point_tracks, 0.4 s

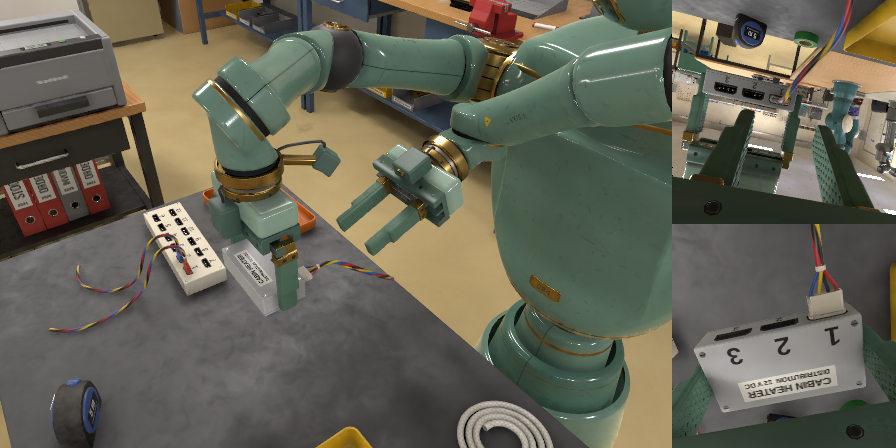R -88 55 608, 0 79 61, 58 49 -64, 104. L 31 9 623, -75 63 -21, 59 50 -63, 46. Camera 1455, 0 -79 -61
0: (250.8, 185.0, 0.535)
1: (237.3, 242.3, 0.648)
2: (288.8, 300.2, 0.568)
10: (430.2, 170.9, 0.648)
11: (377.5, 244.8, 0.602)
12: (343.8, 217.2, 0.644)

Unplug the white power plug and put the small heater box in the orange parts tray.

0: (250.7, 185.0, 0.534)
1: (239.0, 244.4, 0.645)
2: (286.5, 297.6, 0.571)
10: (406.4, 192.8, 0.642)
11: (350.6, 267.7, 0.595)
12: (318.3, 238.1, 0.636)
